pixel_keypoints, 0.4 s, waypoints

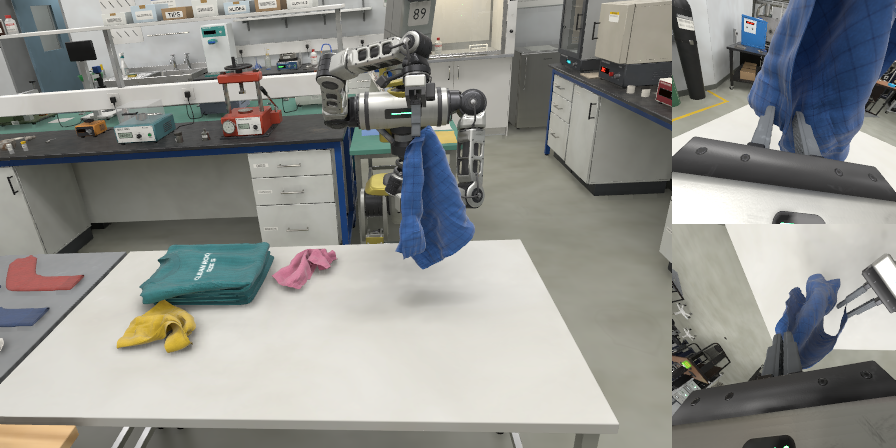R 191 -219 1162, 0 100 -3, 20 3 98, 2. L 266 -25 1311, 39 44 -81, -92 24 -31, 26. Base. Camera 1571, -8 -90 -42

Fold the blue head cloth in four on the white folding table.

R578288500578360497579363503 L574459497594487500600484494
